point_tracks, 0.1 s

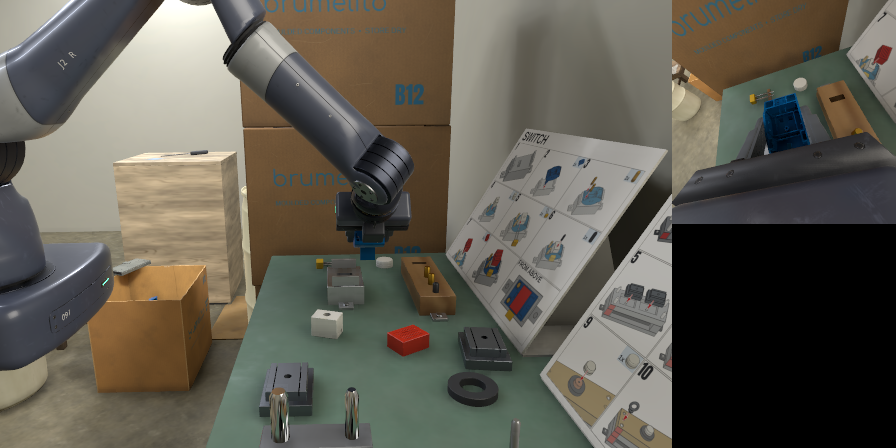R 55 18 847, -1 39 92, 100 0 1, 49. Base. Camera 329, -1 -97 -25
0: (372.7, 203.8, 0.737)
1: (347.0, 233.6, 0.847)
2: (387.2, 233.5, 0.848)
base: (0.000, 0.000, 0.000)

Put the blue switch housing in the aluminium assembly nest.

0: (352.8, 212.2, 0.728)
1: (331.8, 241.3, 0.838)
2: (366.7, 241.2, 0.839)
